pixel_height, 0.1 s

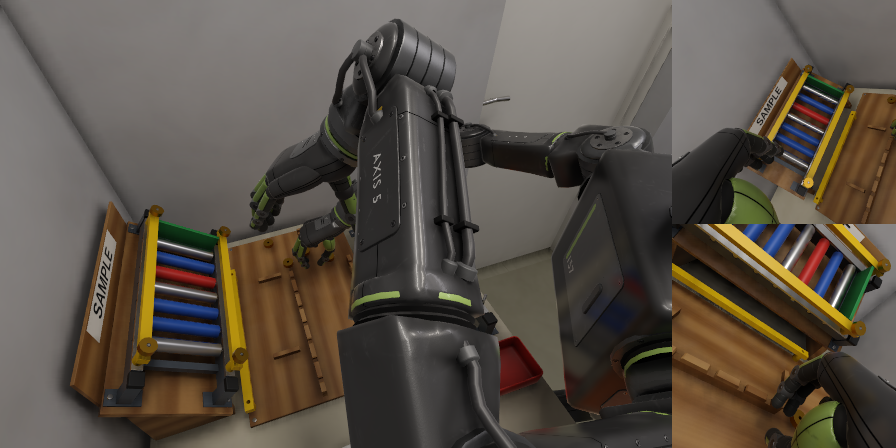R -99 702 593, -17 99 -2, -97 -17 -14, 19, tips 16 32 123, 23 65 124, 6 65 124, -10 40 65, -21 39 59. L -49 323 344, 0 100 0, 95 0 -31, 96, tips 15 12 123, 21 -106 124, 4 -106 125, -13 -107 122, -28 -104 102. Base. Camera 782, -5 70 72, 100 6 0

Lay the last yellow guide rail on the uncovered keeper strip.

R299274079500502503504t499495501i500501501m500501501r500500501l500500501 L314218459 B500500500
